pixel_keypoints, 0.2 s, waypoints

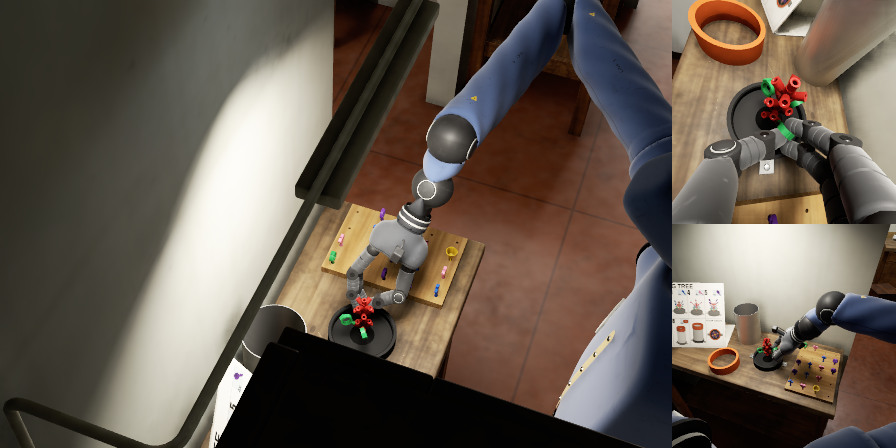R 57 148 1950, -45 82 36, -87 -50 4, 0, tips 0 -7 174, 15 10 177, -15 6 176. Camera 1655, 2 -63 -78

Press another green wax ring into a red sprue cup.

R558538500536619500522608500t500490503i500510501m500510502
